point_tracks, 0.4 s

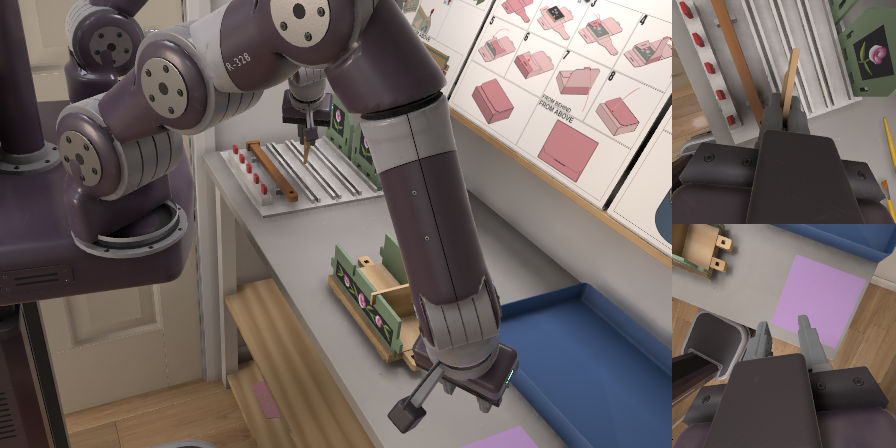R 153 188 754, 22 53 82, 82 35 -45, 34. L -58 -182 1383, -3 46 89, 100 9 -1, 10. Base. Camera 734, 7 -84 -53
0: (462.6, 349.4, 0.655)
1: (448.2, 377.4, 0.766)
2: (491.2, 399.2, 0.742)
10: (306.6, 99.8, 1.277)
11: (314.1, 136.4, 1.383)
12: (300.0, 135.2, 1.383)
base: (0.000, 0.000, 0.000)

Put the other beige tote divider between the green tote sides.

0: (462.6, 349.5, 0.655)
1: (448.2, 377.5, 0.766)
2: (491.2, 399.3, 0.742)
10: (318.2, 122.3, 1.188)
11: (332.4, 162.0, 1.288)
12: (323.0, 159.7, 1.294)
